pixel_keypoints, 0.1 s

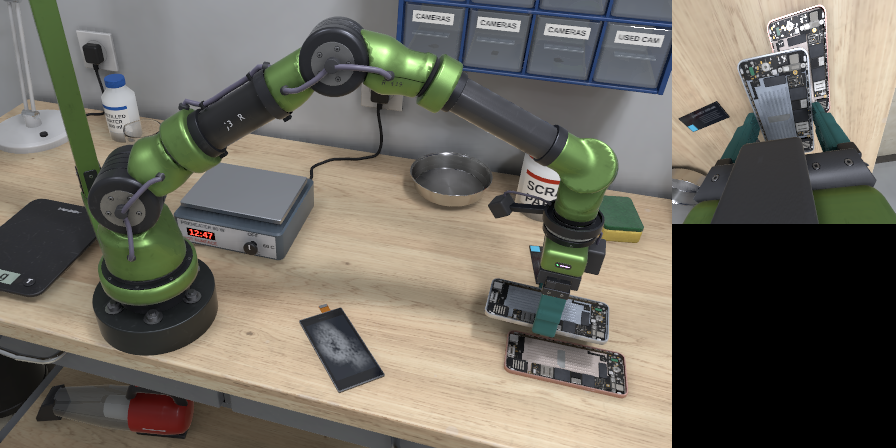R 286 108 843, 0 80 60, -35 57 -75, 76. Camera 656, 1 -80 -60

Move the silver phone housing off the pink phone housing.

R694485546681557538673618547
